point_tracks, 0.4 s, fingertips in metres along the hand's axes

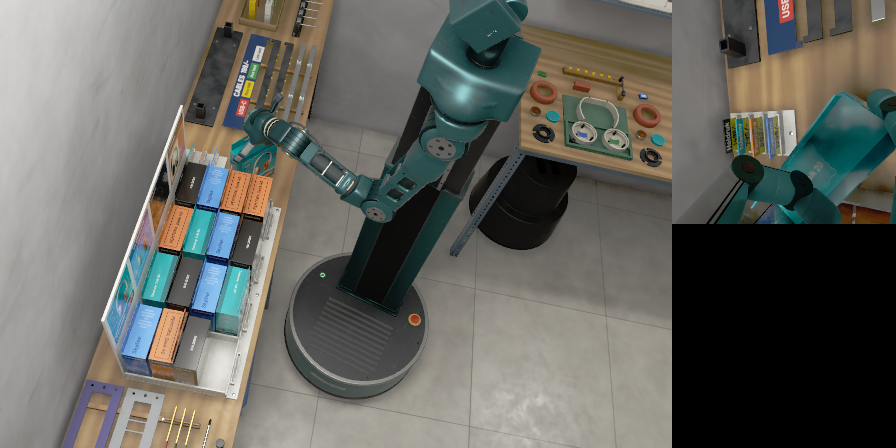R -245 -245 1789, -48 6 87, 48 85 21, 110, tips 0 28 101, 71 41 152, -70 40 152. Base. Camera 1594, 15 -50 -85
0: (262.9, 125.8, 1.684)
1: (233.9, 113.2, 1.776)
2: (258.1, 154.8, 1.803)
3 thumb: (0.000, 0.028, 0.101)
4 index: (0.071, 0.041, 0.152)
5 middle: (-0.070, 0.040, 0.152)
base: (0.000, 0.000, 0.000)

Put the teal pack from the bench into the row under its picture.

0: (262.9, 125.7, 1.684)
1: (235.7, 116.1, 1.777)
2: (256.5, 151.9, 1.800)
3 thumb: (0.000, 0.027, 0.100)
4 index: (0.062, 0.036, 0.154)
5 middle: (-0.062, 0.036, 0.153)
